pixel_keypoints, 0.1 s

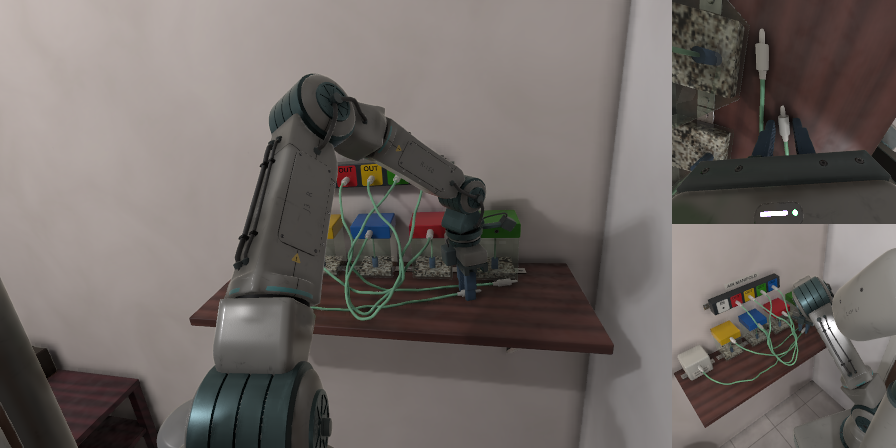R 282 142 838, 18 90 40, 9 39 -92, 25. Camera 459, -12 -94 -33

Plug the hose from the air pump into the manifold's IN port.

R626525500627594487631601515
